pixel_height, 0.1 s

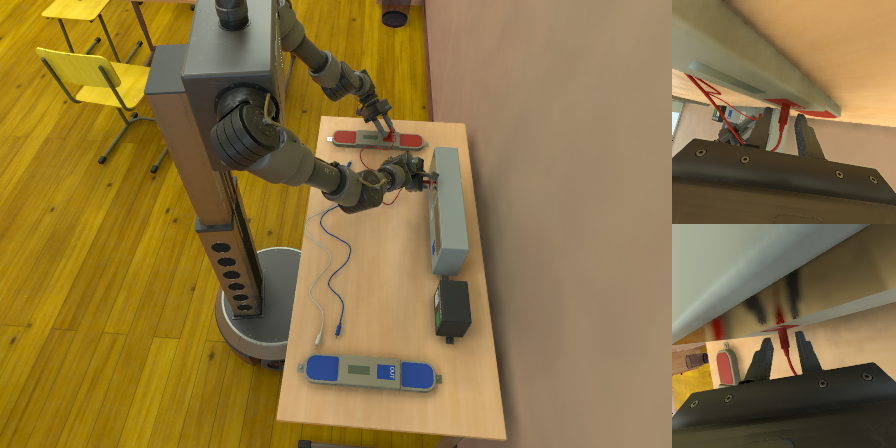R 312 1188 1039, 51 77 38, -7 48 -88, 32. L 204 1199 1301, 50 55 -67, 80 0 60, 32. Base. Camera 1248, 0 81 58, 100 0 0

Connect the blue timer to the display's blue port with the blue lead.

R422180064500501500500 L386130054501500500500 B500500500
